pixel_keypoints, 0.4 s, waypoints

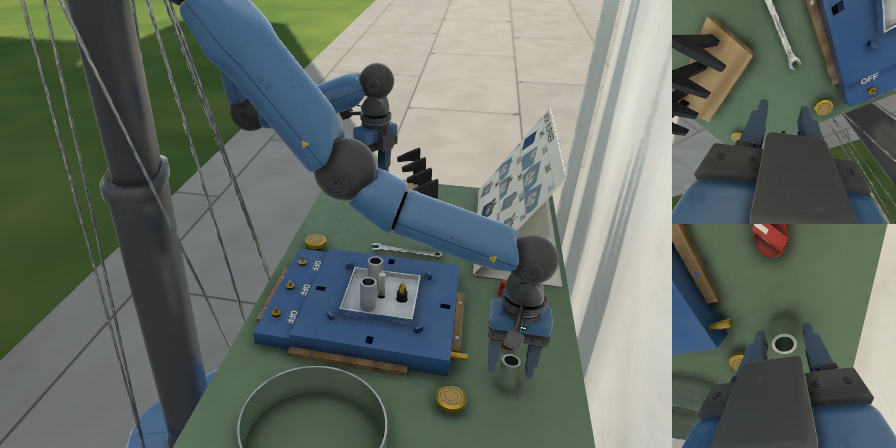R 304 245 971, 1 86 52, 97 11 -21, 52. L 91 -117 1318, 1 85 52, -80 32 -51, 44. Base. Camera 768, -1 -85 -52

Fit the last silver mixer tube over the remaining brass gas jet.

R682631502651704502694714502 L538353500 B500500500
